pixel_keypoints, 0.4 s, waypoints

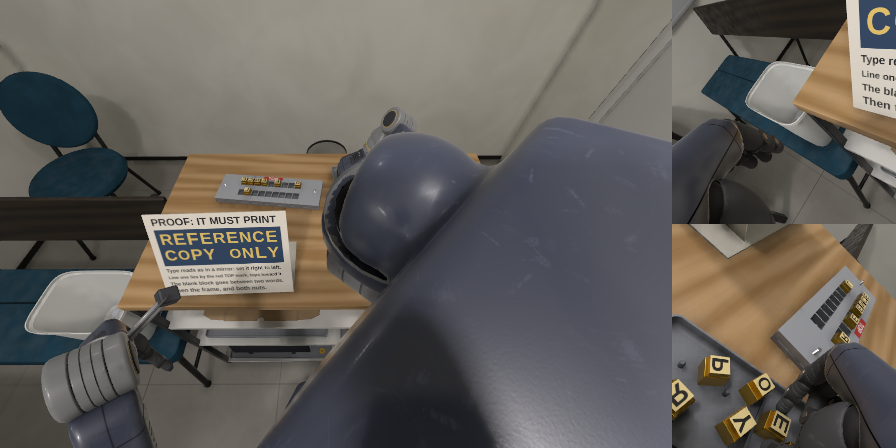R 44 -99 823, 0 59 81, -99 10 -8, 12, tips 15 28 125, 15 66 126, 6 44 74, -10 40 66, -21 39 60. L -353 230 502, 0 59 81, 88 38 -28, 96, tips 15 12 123, 21 -106 124, 4 -106 125, -13 -107 122, -28 -104 102. Base. Head -62 54. Camera 638, 0 -59 -81

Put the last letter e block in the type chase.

R515405501518450501510451502t500506500i500493500m500500500r500500499l500500500 L263658500331709500288661500 B500500500 E501500
